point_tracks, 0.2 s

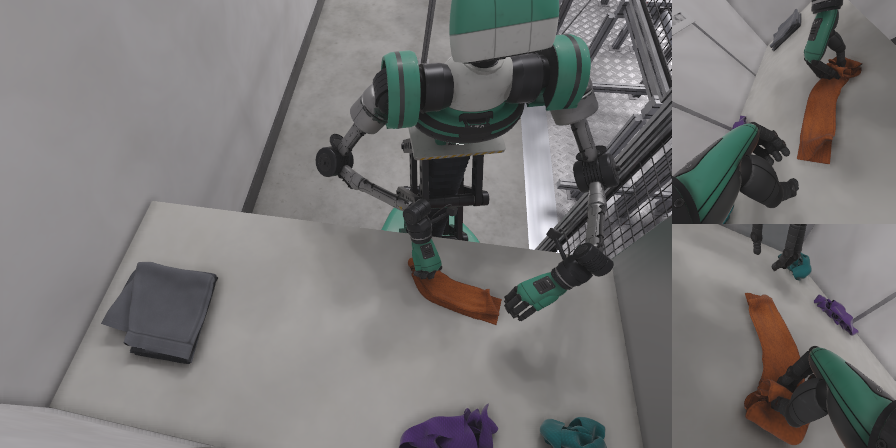R 283 139 1153, 8 46 88, 30 83 -46, 4, tips 16 30 124, 22 49 125, 5 49 126, -13 47 121, -27 49 109. L 493 212 1010, 5 60 80, 96 -25 12, 34, tips 15 -22 124, 21 -71 125, 4 -71 125, -13 -72 122, -28 -74 109. Base. Camera 1950, -8 -49 -87
0: (433.0, 252.9, 1.047)
1: (425.4, 264.8, 1.158)
2: (428.7, 271.8, 1.147)
3: (0.016, 0.030, 0.124)
4: (0.022, 0.049, 0.125)
5: (0.005, 0.049, 0.126)
6: (-0.013, 0.047, 0.121)
7: (-0.027, 0.049, 0.109)
10: (534.9, 280.8, 0.914)
11: (527.3, 299.0, 1.014)
12: (509.2, 304.6, 1.007)
13: (0.015, -0.022, 0.124)
14: (0.021, -0.071, 0.125)
15: (0.004, -0.071, 0.125)
16: (-0.013, -0.072, 0.122)
17: (-0.028, -0.074, 0.109)
base: (0.000, 0.000, 0.000)

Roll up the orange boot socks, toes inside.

0: (432.4, 252.0, 1.047)
1: (425.8, 265.5, 1.157)
2: (428.5, 271.2, 1.147)
3: (0.020, 0.071, 0.105)
4: (0.018, 0.027, 0.113)
5: (0.005, 0.036, 0.119)
6: (-0.013, 0.047, 0.122)
10: (534.9, 281.0, 0.914)
11: (527.2, 299.2, 1.014)
12: (509.2, 304.8, 1.007)
14: (0.021, -0.072, 0.125)
15: (0.004, -0.072, 0.125)
